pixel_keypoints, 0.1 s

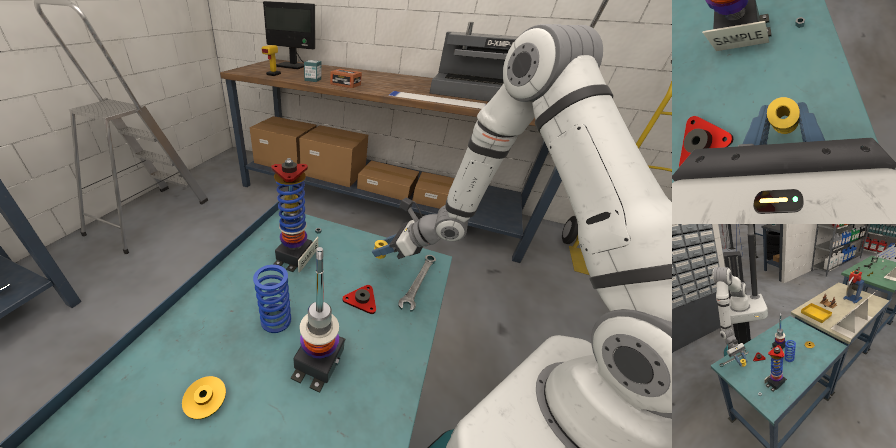R 126 68 906, -67 32 67, 48 -50 72, 35. Camera 652, 3 -81 -59

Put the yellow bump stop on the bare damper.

R579501447539528455541522430
